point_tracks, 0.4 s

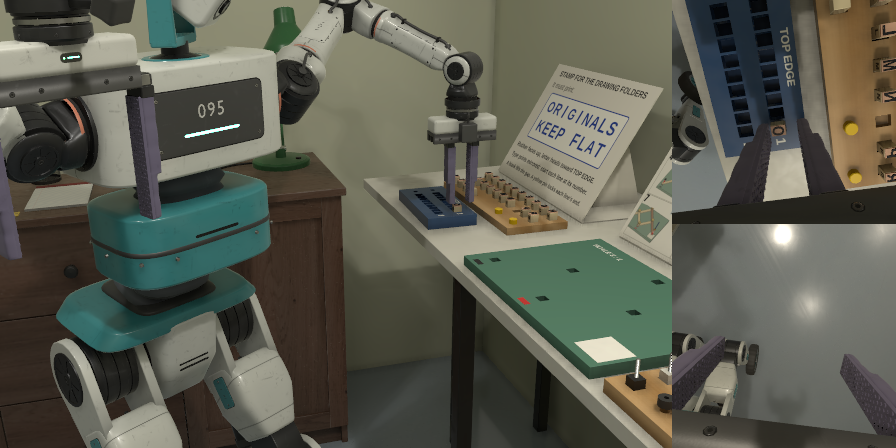R -233 -1 670, 3 94 33, -70 26 -67, 128. L 255 -57 1490, 3 94 33, 98 -9 17, 30. Base. Camera 500, -3 -94 -33
0: (62.7, 91.8, 0.631)
1: (152.3, 202.9, 0.720)
2: (2.6, 244.1, 0.621)
10: (460.5, 137.9, 1.450)
11: (470.5, 194.2, 1.494)
12: (447.5, 196.3, 1.486)
base: (0.000, 0.000, 0.000)

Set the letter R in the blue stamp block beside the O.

0: (62.9, 91.9, 0.631)
1: (152.5, 203.0, 0.720)
2: (2.7, 244.2, 0.621)
10: (498.9, 134.0, 1.419)
11: (508.0, 191.5, 1.464)
12: (484.8, 193.7, 1.455)
